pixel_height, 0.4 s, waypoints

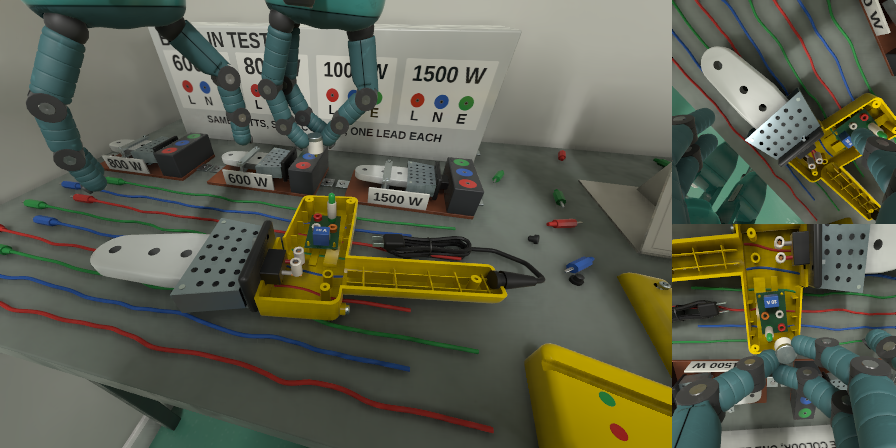R -19 97 265, -10 99 6, -99 -10 12, 0, tips 0 -12 145, 12 14 147, -12 -2 142. L -147 97 225, 0 100 -1, 77 0 63, 110, tips 0 64 146, 12 -63 147, -12 -63 147. Base. Head 14 40. Camera 246, 0 64 77, 100 0 0

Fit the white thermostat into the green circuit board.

R316176093501500500499t500512495i500480491m500498499 L172145150500500500499t500500500i500499501m500500500 B500500500
